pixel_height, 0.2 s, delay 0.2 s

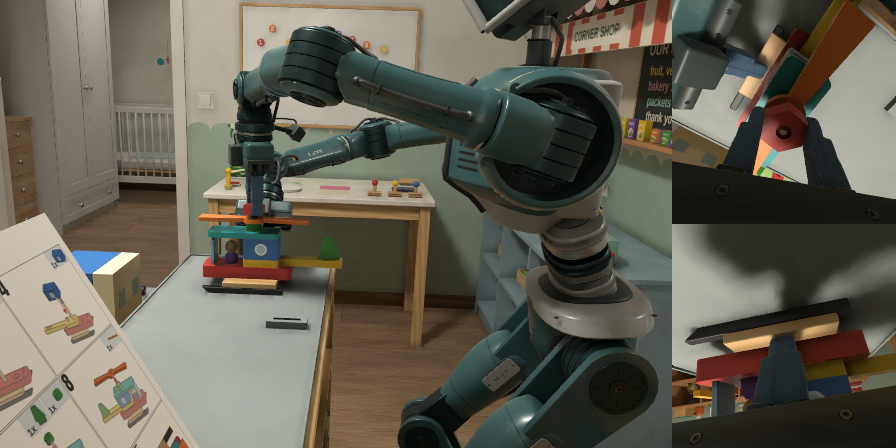R -141 344 1085, -4 75 -66, 100 2 -3, 0. L -142 229 1039, 0 100 1, 32 1 -95, 34. Base. Camera 391, 1 24 97, 100 -3 0

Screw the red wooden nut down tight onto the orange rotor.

R257260043501500500501 L254206160501608500466 B500500500
